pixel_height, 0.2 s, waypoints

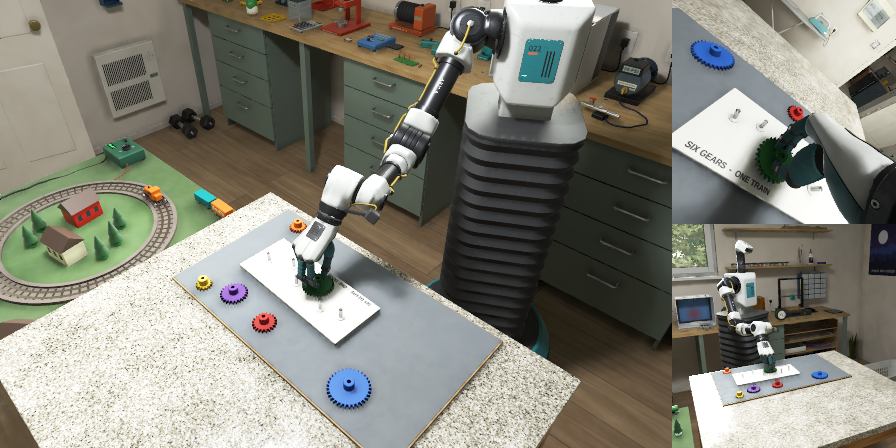R -53 814 824, 1 100 -3, -69 -2 -73, 15, tips 15 32 124, 23 61 125, 6 61 125, -10 42 56, -22 42 51. Base. Camera 869, -1 62 78, 100 2 0

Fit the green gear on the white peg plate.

R317278052500500500486t501512497i499493497m500493497r500499501l501499501 B500500500
